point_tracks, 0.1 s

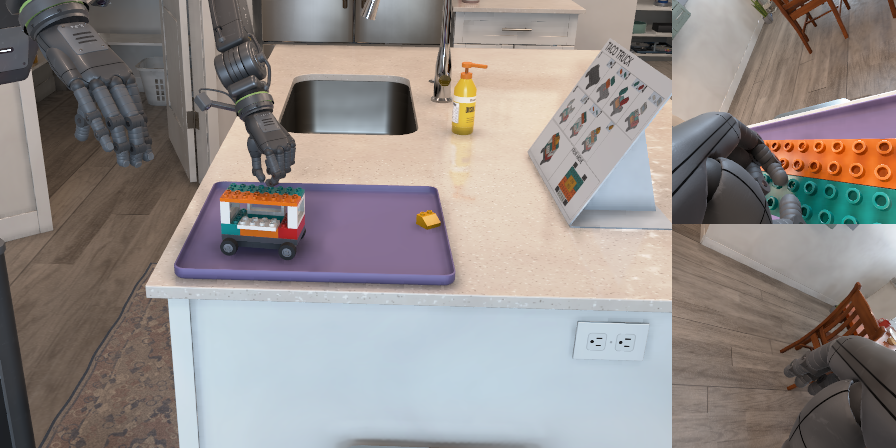R -223 -82 813, -1 92 40, 76 27 -59, 81, tips 13 -10 103, 18 89 104, 3 90 105, -11 90 102, -24 88 86. L -115 -65 1357, -1 92 40, -59 -33 74, 3, tips 15 -28 91, 15 -51 92, 5 -36 63, -8 -34 56, -18 -33 50. Base. Camera 588, 1 -92 -40
0: (98.1, 17.9, 0.766)
1: (80.7, 130.7, 0.843)
2: (141.9, 151.6, 0.784)
3: (0.013, -0.010, 0.103)
4: (0.018, 0.089, 0.104)
5: (0.003, 0.090, 0.105)
6: (-0.011, 0.090, 0.102)
7: (-0.024, 0.088, 0.086)
10: (264.0, 113.2, 1.309)
11: (261.9, 181.5, 1.365)
12: (269.1, 185.6, 1.348)
13: (0.015, -0.028, 0.091)
14: (0.015, -0.051, 0.092)
15: (0.005, -0.036, 0.063)
16: (-0.008, -0.034, 0.056)
17: (-0.018, -0.033, 0.050)
base: (0.000, 0.000, 0.000)

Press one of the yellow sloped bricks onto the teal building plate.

0: (97.5, 18.0, 0.766)
1: (80.3, 130.8, 0.843)
2: (141.5, 151.7, 0.784)
10: (264.4, 109.3, 1.307)
11: (262.0, 177.9, 1.363)
12: (269.4, 182.0, 1.346)
16: (-0.009, -0.034, 0.055)
17: (-0.017, -0.033, 0.050)
